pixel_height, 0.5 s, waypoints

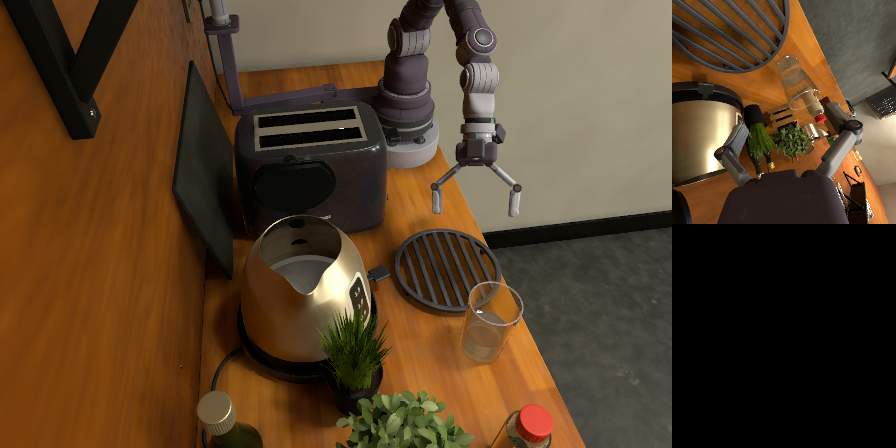R 189 490 488, -1 78 -62, 95 -19 -26, 92. Camera 662, -1 72 70, 100 2 0

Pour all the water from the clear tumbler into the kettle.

R478256127457459523500
